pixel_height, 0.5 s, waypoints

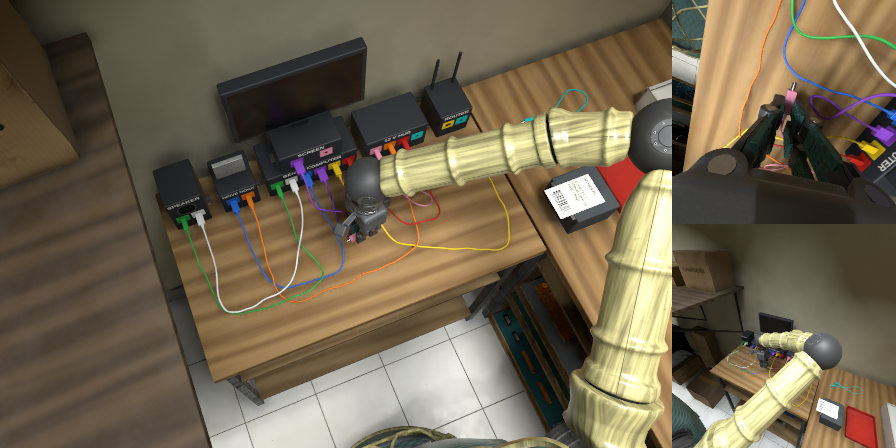R 49 1213 492, 0 100 0, -50 0 86, 11. Camera 1320, -1 92 38, 100 1 0

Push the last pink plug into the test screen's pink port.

R349206136500611500489
